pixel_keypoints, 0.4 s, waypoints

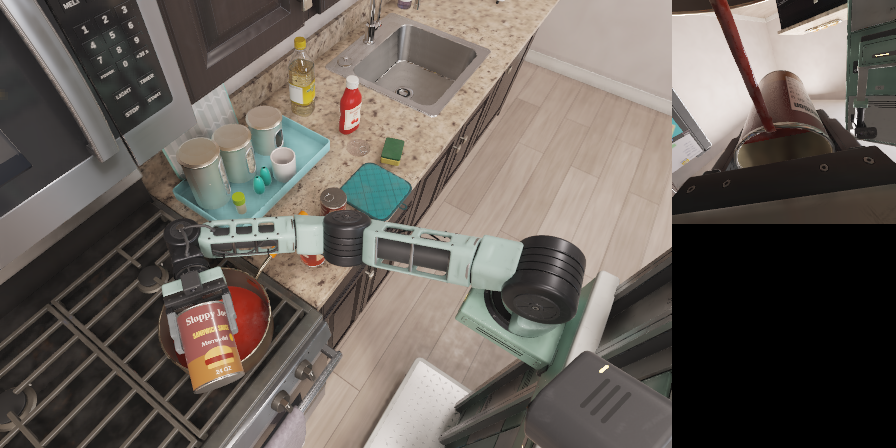R -231 199 718, 39 73 -56, 92 -30 24, 85. Camera 1907, 3 -56 -83

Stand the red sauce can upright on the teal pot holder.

R359585478345689517398665508
